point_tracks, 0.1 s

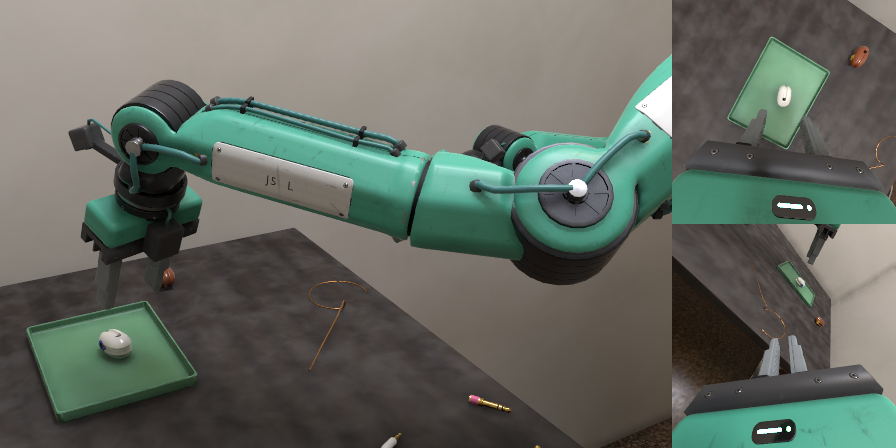R 86 5 1088, -79 53 -31, -56 -83 -1, 14. L -223 67 842, -29 76 58, 67 -28 69, 50. Camera 487, 0 -93 -38
0: (459.3, 182.5, 1.126)
1: (403.2, 236.7, 1.088)
2: (389.7, 216.6, 1.088)
10: (146.2, 199.2, 0.772)
11: (156.3, 274.7, 0.866)
12: (101.4, 296.1, 0.818)

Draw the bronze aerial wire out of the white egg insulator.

0: (464.6, 174.2, 1.127)
1: (408.7, 228.0, 1.089)
2: (395.2, 207.9, 1.089)
10: (146.0, 186.6, 0.763)
11: (156.9, 264.1, 0.858)
12: (101.3, 285.4, 0.809)
